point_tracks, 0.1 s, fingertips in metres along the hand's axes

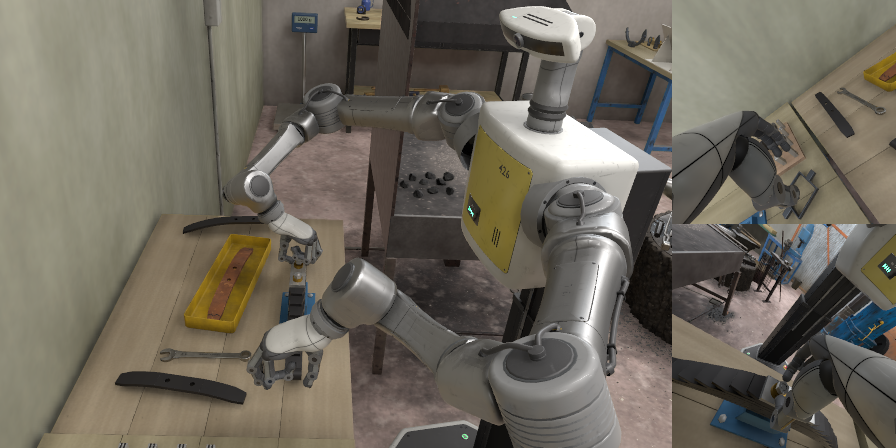R -92 97 1360, -5 86 50, 99 10 -7, 12, tips 16 31 122, 18 71 124, 7 47 80, -11 43 71. L -81 260 927, -5 86 52, 100 3 4, 50, tips 13 -17 134, 26 -84 135, 7 -84 135, -11 -44 72. Base. Camera 939, 5 -85 -52
0: (298.7, 220.2, 1.300)
1: (291.5, 261.5, 1.361)
2: (304.2, 262.9, 1.359)
3 thumb: (0.016, 0.031, 0.122)
4 index: (0.018, 0.071, 0.124)
5 middle: (0.007, 0.047, 0.080)
6 ring: (-0.011, 0.043, 0.071)
10: (287.0, 323.0, 0.865)
11: (307.7, 377.7, 0.928)
12: (265.8, 376.7, 0.926)
13 thumb: (0.013, -0.017, 0.134)
14 index: (0.026, -0.084, 0.135)
15 middle: (0.007, -0.084, 0.135)
16 ring: (-0.011, -0.044, 0.072)
base: (0.000, 0.000, 0.000)

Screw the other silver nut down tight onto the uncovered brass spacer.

0: (298.8, 220.3, 1.297)
1: (291.8, 263.1, 1.354)
2: (303.9, 260.6, 1.366)
3 thumb: (0.016, 0.030, 0.122)
4 index: (0.018, 0.071, 0.123)
5 middle: (0.007, 0.047, 0.079)
6 ring: (-0.011, 0.044, 0.070)
10: (287.1, 323.0, 0.865)
11: (307.8, 377.7, 0.928)
12: (265.8, 376.7, 0.926)
15 middle: (0.007, -0.085, 0.135)
